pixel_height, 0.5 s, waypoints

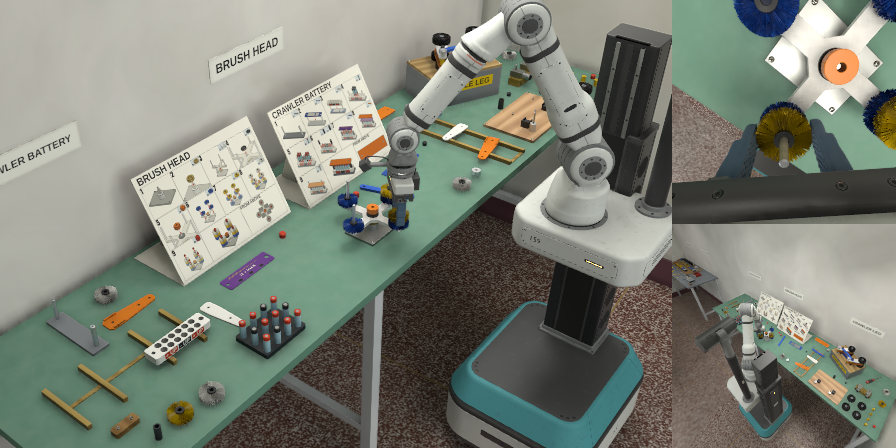R 154 1156 1673, 0 100 0, -10 0 99, 50. Base. Camera 1239, 0 58 82, 100 0 0

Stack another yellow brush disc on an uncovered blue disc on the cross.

R397213082500500499514 B500500500
